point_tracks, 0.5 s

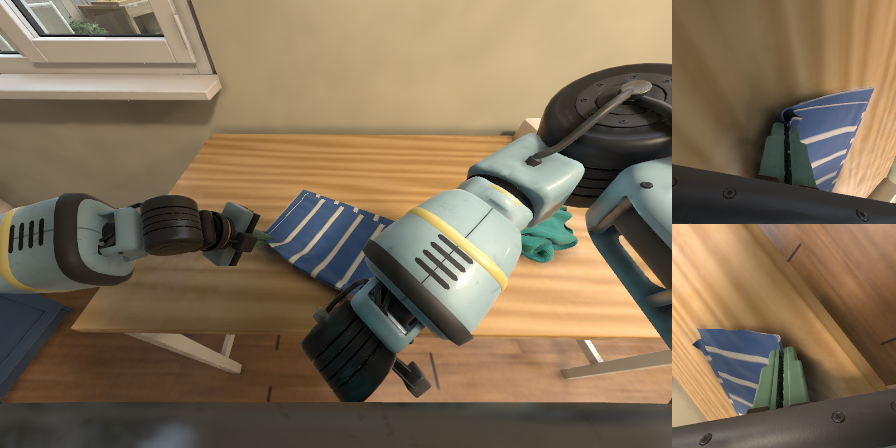R 74 154 418, 30 15 94, -45 89 0, 3. L -167 35 517, 33 15 93, 44 -90 -1, 3. Base. Head 0 50. Camera 1247, 0 -64 -77
0: (362.9, 323.0, 0.305)
1: (377.1, 300.1, 0.418)
2: (371.7, 311.0, 0.418)
10: (221.1, 232.1, 0.405)
11: (265.0, 233.5, 0.517)
12: (260.6, 242.4, 0.517)
base: (0.000, 0.000, 0.000)
head: (0.000, 0.874)

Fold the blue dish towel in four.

0: (363.0, 322.6, 0.304)
1: (379.7, 294.8, 0.417)
2: (369.2, 315.8, 0.417)
10: (220.9, 231.8, 0.404)
11: (266.9, 229.1, 0.516)
12: (258.5, 246.2, 0.517)
head: (0.000, 0.872)
